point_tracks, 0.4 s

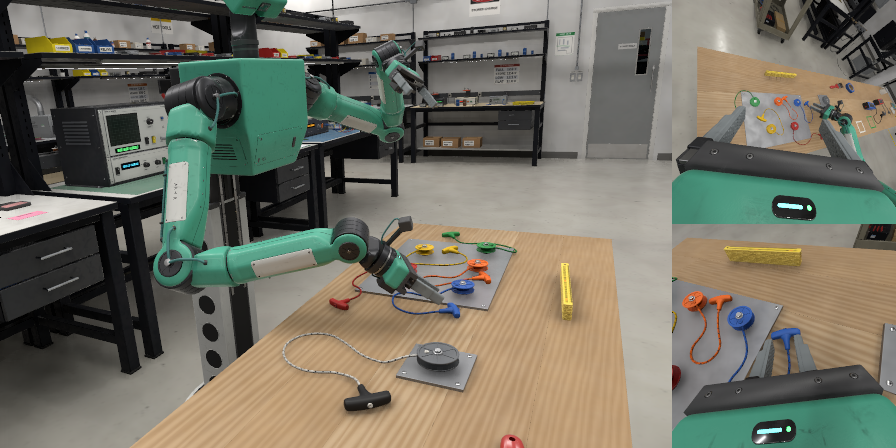R 200 142 1027, 82 53 21, 7 27 -96, 30. L 238 -358 1423, 40 74 -55, -70 -14 -70, 110. Camera 477, -5 -96 -28
0: (385.9, 262.4, 1.002)
1: (430.2, 287.9, 1.051)
2: (436.5, 297.9, 1.003)
10: (399.6, 71.3, 1.488)
11: (405.9, 88.1, 1.377)
12: (432.7, 102.9, 1.468)

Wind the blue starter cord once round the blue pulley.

0: (393.9, 273.1, 1.007)
1: (437.4, 297.8, 1.057)
2: (444.1, 308.3, 1.009)
10: (399.5, 71.3, 1.488)
11: (405.8, 88.1, 1.377)
12: (432.6, 102.8, 1.468)
